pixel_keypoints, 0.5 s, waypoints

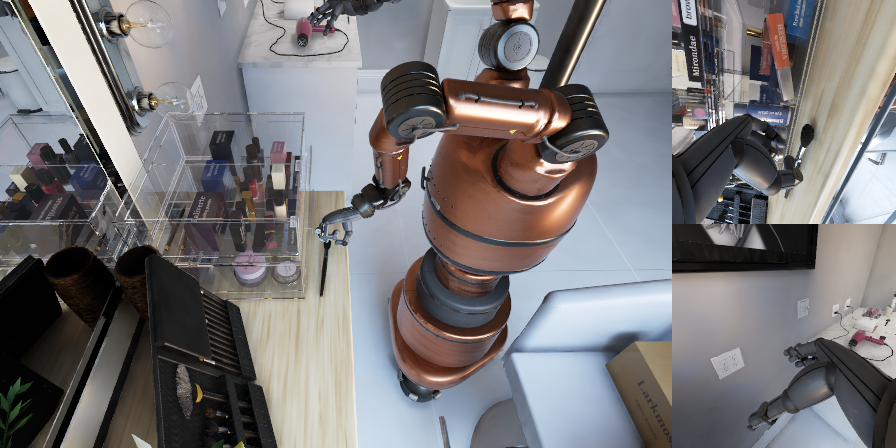R -49 -557 1092, -72 66 23, -44 -69 58, 81, tips 13 -10 103, 18 89 104, 3 90 105, -11 90 102. L -12 53 968, -20 93 30, 98 19 7, 7, tips 14 -25 89, 15 -53 89, 5 -36 61, -9 -34 55. Camera 779, 1 -68 -74

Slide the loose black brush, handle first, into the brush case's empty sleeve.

R513153500 L500468511497538511484534511t500504502i499496502m500500502r500500501
